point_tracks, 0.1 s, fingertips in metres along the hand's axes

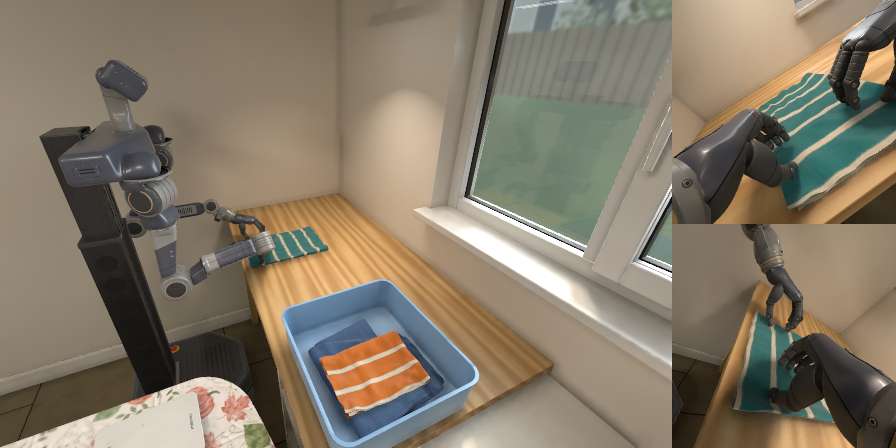R -309 132 1298, -12 71 70, -16 -71 69, 38, tips 16 20 125, 21 72 126, 4 72 125, -13 73 121, -28 75 109. L -370 64 1431, 35 87 34, -92 39 -8, 35, tips 15 -23 124, 21 -72 125, 4 -73 125, -13 -72 122, -28 -75 109. Base. Camera 1542, 0 -89 -46
0: (259.6, 235.0, 1.214)
1: (261.1, 259.9, 1.278)
2: (261.2, 249.2, 1.318)
3 thumb: (0.016, 0.020, 0.125)
4 index: (0.021, 0.072, 0.126)
5 middle: (0.004, 0.072, 0.125)
6 ring: (-0.013, 0.073, 0.121)
7 little: (-0.028, 0.075, 0.109)
10: (243.2, 213.8, 1.391)
11: (249.3, 239.2, 1.429)
12: (260.4, 234.5, 1.433)
13 thumb: (0.015, -0.023, 0.124)
14 index: (0.021, -0.072, 0.125)
15 middle: (0.004, -0.073, 0.125)
16 ring: (-0.013, -0.072, 0.122)
17 little: (-0.028, -0.075, 0.109)
base: (0.000, 0.000, 0.000)

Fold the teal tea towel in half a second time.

0: (254.9, 236.1, 1.206)
1: (256.6, 261.3, 1.269)
2: (256.8, 250.2, 1.310)
3 thumb: (0.016, 0.019, 0.125)
4 index: (0.020, 0.072, 0.125)
6 ring: (-0.013, 0.073, 0.122)
7 little: (-0.027, 0.075, 0.109)
10: (239.2, 215.4, 1.384)
11: (244.5, 241.2, 1.422)
12: (257.3, 235.9, 1.427)
13 thumb: (0.015, -0.015, 0.125)
14 index: (0.020, -0.073, 0.125)
16 ring: (-0.012, -0.072, 0.122)
